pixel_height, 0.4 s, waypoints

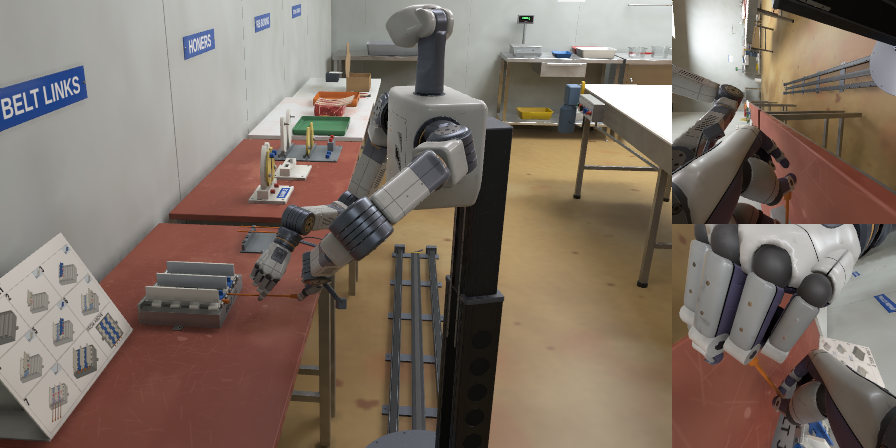R -197 798 1555, -49 87 7, -13 0 -99, 0, tips 16 38 124, 16 54 125, 6 43 68, -10 41 61, -21 40 55. L -86 799 1556, -56 73 39, -56 1 -83, 2, tips 17 -36 123, 15 -61 125, 6 -43 74, -10 -40 66, -21 -39 59. Base. Camera 848, 0 36 93, 100 0 0

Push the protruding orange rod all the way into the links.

R250285069500500500508t499493500i499509500m500500503r500500502l500500502 L288294049500500500506t495506501i500500500m500500500r500500500l500500501 B500500500
